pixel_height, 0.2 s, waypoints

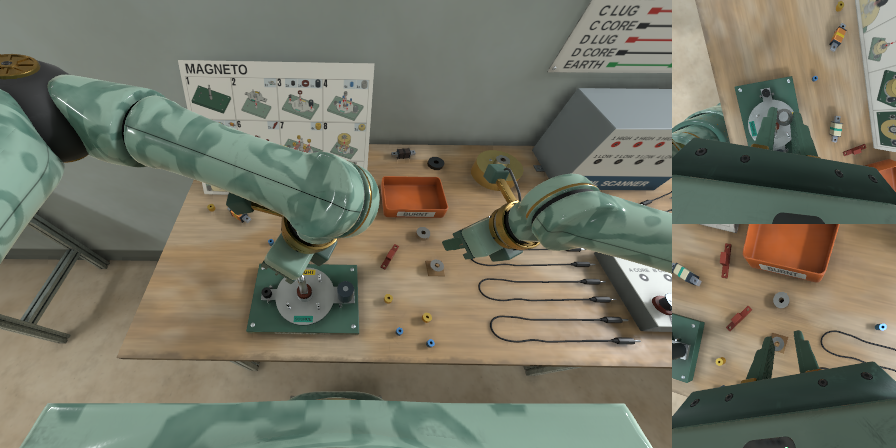R 233 446 271, -19 91 37, 90 1 44, 28. L -83 391 209, -38 91 18, 41 -1 91, 20. Base. Head 0 55. Camera 539, 0 82 57, 100 0 0

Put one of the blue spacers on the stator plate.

R478233087501507500500 L299268141500485500480 B500500500
